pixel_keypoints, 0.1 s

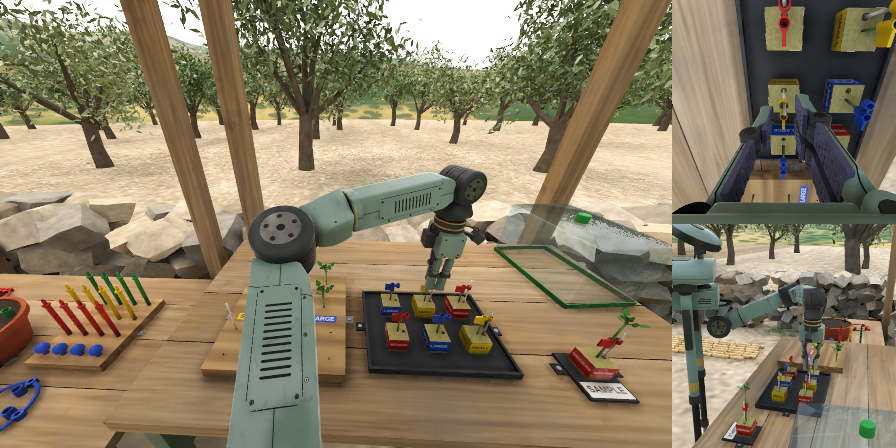R 243 138 564, -3 89 46, -4 46 -89, 23. Base. Camera 478, 0 -89 -46

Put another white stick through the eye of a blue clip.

R607519500 B500500500
